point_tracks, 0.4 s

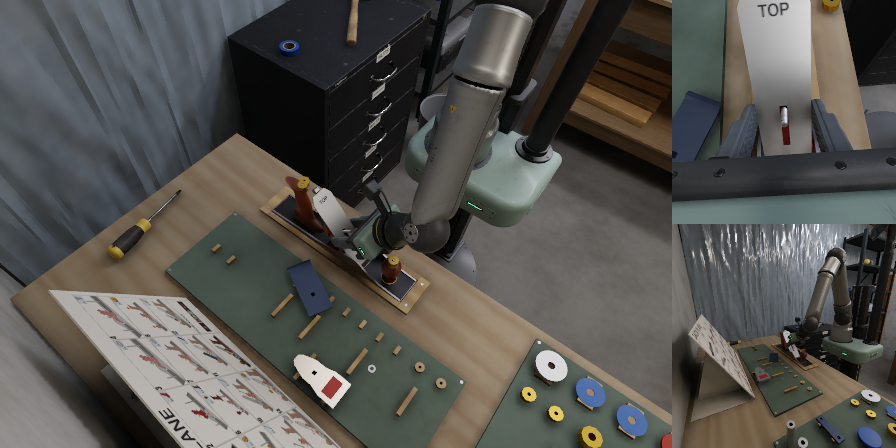R 22 17 908, -57 3 82, 63 -63 46, 51. Base. Camera 1639, 3 -57 -82
0: (383.9, 230.1, 0.810)
1: (334.9, 242.4, 0.892)
2: (356.1, 220.7, 0.925)
base: (0.000, 0.000, 0.000)

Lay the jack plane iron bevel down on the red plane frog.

0: (384.3, 231.3, 0.812)
1: (336.8, 241.8, 0.897)
2: (355.0, 223.2, 0.925)
